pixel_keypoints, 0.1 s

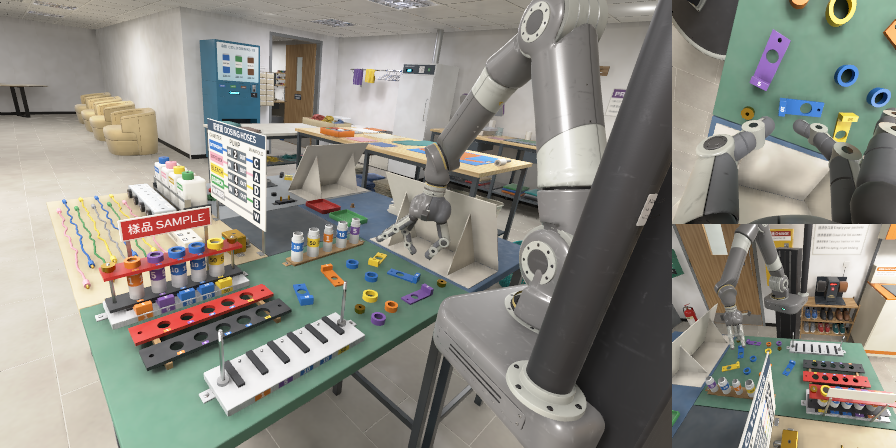R 253 77 1041, -11 92 38, -88 -26 39, 24, tips 0 -25 176, 30 123 158, 0 23 178, -30 123 158. Base. Camera 1347, 8 -93 -37

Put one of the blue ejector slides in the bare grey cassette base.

R592488506592547504574539509t500499500i500501499m500500500r500501499 B500500500
